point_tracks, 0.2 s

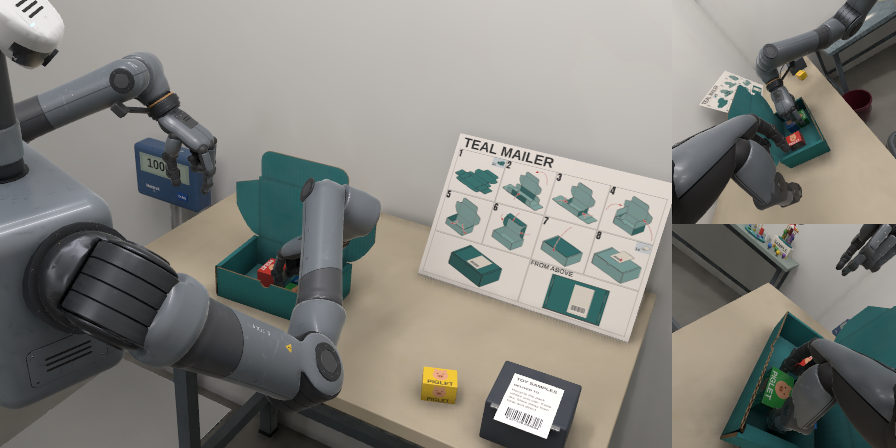R -71 125 1366, -4 88 47, -83 -29 47, 32, tips 16 13 124, 26 78 125, 6 45 63, -14 43 56. L -273 -80 1382, -7 88 47, -96 -18 20, 29, tips 17 -15 123, 26 -77 125, 6 -44 75, -13 -40 66. Base. Camera 801, 5 -88 -48
0: (298.3, 233.4, 1.309)
1: (308.5, 294.1, 1.353)
2: (286.0, 284.8, 1.378)
3: (0.016, 0.013, 0.124)
4: (0.026, 0.078, 0.125)
5: (0.006, 0.045, 0.063)
6: (-0.014, 0.043, 0.056)
10: (189.3, 121.3, 1.326)
11: (179.2, 179.0, 1.387)
12: (203.0, 183.3, 1.377)
13: (0.017, -0.015, 0.123)
14: (0.026, -0.077, 0.125)
15: (0.006, -0.044, 0.075)
16: (-0.013, -0.040, 0.066)
base: (0.000, 0.000, 0.000)

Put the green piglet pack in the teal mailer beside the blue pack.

0: (298.4, 233.6, 1.310)
1: (308.1, 294.1, 1.354)
2: (286.6, 285.1, 1.378)
3: (0.017, 0.011, 0.124)
4: (0.026, 0.077, 0.124)
6: (-0.013, 0.042, 0.057)
10: (189.6, 121.3, 1.327)
11: (179.4, 178.9, 1.388)
12: (203.4, 183.3, 1.378)
